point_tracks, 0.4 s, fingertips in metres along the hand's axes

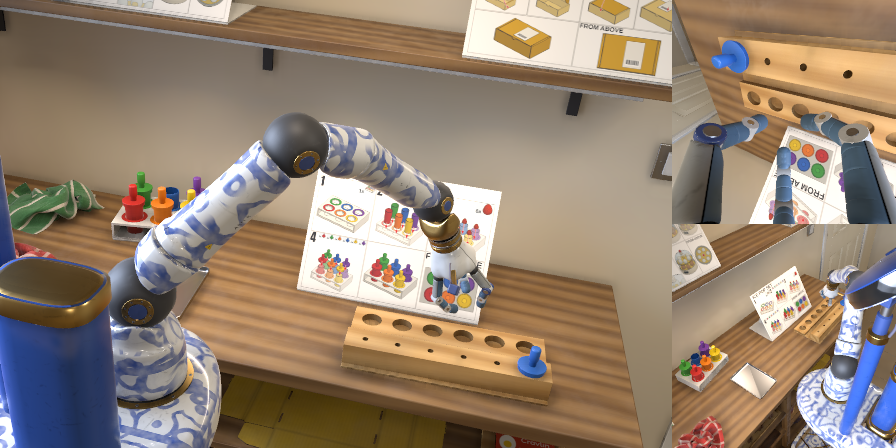R 257 147 1434, 34 74 57, -77 -13 62, 44, tips 0 -30 146, 26 15 146, -26 15 146. Base. Camera 957, 8 -87 -48
0: (450.0, 253.6, 1.365)
1: (479.7, 300.5, 1.414)
2: (451.2, 294.3, 1.454)
3 thumb: (0.000, -0.030, 0.146)
4 index: (0.026, 0.015, 0.146)
5 middle: (-0.026, 0.015, 0.146)
base: (0.000, 0.000, 0.000)

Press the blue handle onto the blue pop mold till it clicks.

0: (498.3, 273.0, 1.331)
1: (528.6, 321.5, 1.375)
2: (499.4, 313.3, 1.419)
4 index: (0.026, 0.014, 0.147)
